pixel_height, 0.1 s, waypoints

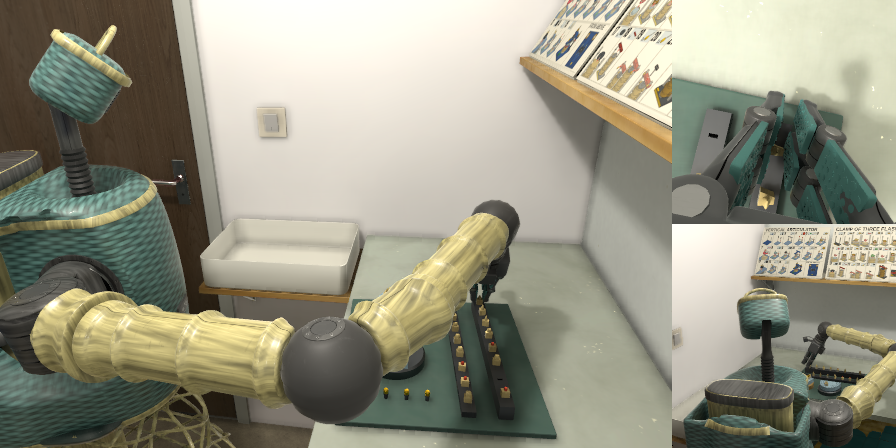R 297 574 927, 8 88 46, 98 0 -17, 12. Base. Camera 646, -1 40 91, 100 4 0

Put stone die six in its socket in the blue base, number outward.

R479280091500500500488 B500500500
